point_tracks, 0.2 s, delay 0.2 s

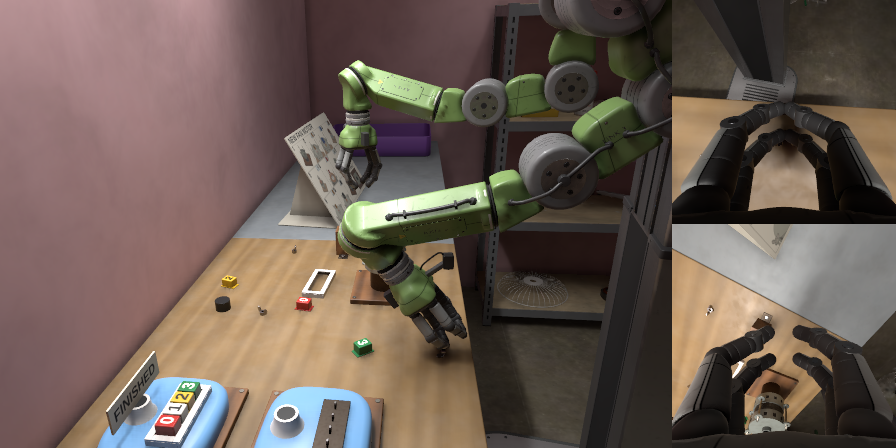R 60 -111 1317, 4 93 37, 94 -16 31, 19, tips 19 -17 146, 18 18 146, -18 18 147, -18 -18 147. L 205 196 902, 63 74 23, -11 38 -92, 0, tips 18 7 146, 18 -6 147, -18 -4 147, -18 8 147. Base. Camera 563, -4 -93 -37
0: (357.2, 134.2, 1.272)
1: (351.1, 181.2, 1.310)
2: (365.0, 179.2, 1.323)
3: (0.019, -0.017, 0.146)
4: (0.018, 0.018, 0.146)
5: (-0.018, 0.018, 0.147)
6: (-0.018, -0.018, 0.147)
10: (410.1, 285.2, 0.874)
11: (450.9, 336.5, 0.893)
12: (449.8, 330.0, 0.911)
13: (0.018, 0.007, 0.146)
14: (0.018, -0.006, 0.147)
15: (-0.018, -0.004, 0.147)
16: (-0.018, 0.008, 0.147)
base: (0.000, 0.000, 0.000)

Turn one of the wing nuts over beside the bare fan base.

0: (357.2, 134.2, 1.272)
1: (351.1, 181.2, 1.310)
2: (365.1, 179.1, 1.323)
3: (0.019, -0.018, 0.146)
4: (0.018, 0.019, 0.146)
10: (411.3, 285.6, 0.873)
11: (451.9, 337.1, 0.892)
12: (450.7, 330.6, 0.911)
13: (0.018, 0.003, 0.145)
14: (0.018, -0.001, 0.144)
15: (-0.018, -0.001, 0.145)
16: (-0.018, 0.002, 0.144)
